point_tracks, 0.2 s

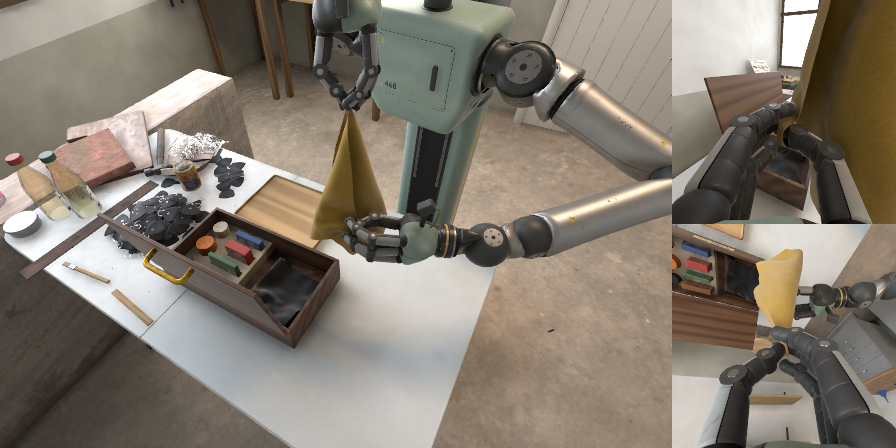R 19 -187 527, 5 89 46, 99 2 -14, 0, tips 0 -7 145, 23 -5 144, 0 10 149, -23 -1 144. L 30 15 643, -99 -9 8, 12 -73 67, 0, tips 0 4 145, 23 5 144, 0 -11 149, -23 5 144. Base. Camera 729, -4 -67 -74
0: (345.5, 0.6, 0.472)
1: (341.4, 96.4, 0.529)
2: (354.9, 96.0, 0.526)
3: (0.000, -0.007, 0.145)
4: (0.023, -0.005, 0.144)
5: (0.000, 0.010, 0.149)
6: (-0.023, -0.001, 0.144)
10: (419.3, 237.7, 0.633)
11: (352.2, 227.1, 0.650)
12: (351.1, 235.4, 0.636)
13: (0.000, 0.004, 0.145)
14: (0.023, 0.005, 0.144)
15: (0.000, -0.011, 0.149)
16: (-0.023, 0.005, 0.144)
base: (0.000, 0.000, 0.000)

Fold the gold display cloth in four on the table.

3: (0.000, 0.004, 0.140)
5: (0.000, -0.002, 0.144)
6: (-0.023, 0.000, 0.144)
13: (0.000, -0.008, 0.139)
15: (0.000, 0.002, 0.144)
